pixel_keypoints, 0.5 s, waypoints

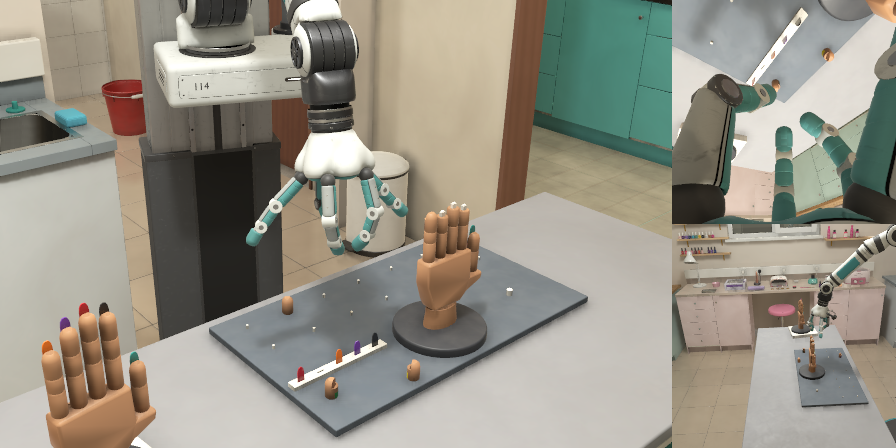R 7 20 1086, 9 97 24, 40 19 -90, 33, tips 0 -25 147, 113 -37 129, 14 20 146, -15 20 146, -112 -36 129. Base. Camera 685, 1 -90 -43

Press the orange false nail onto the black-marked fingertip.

R489511521492630516513640526t500500500i500500500m500500500r500500500l501500500 B500500500
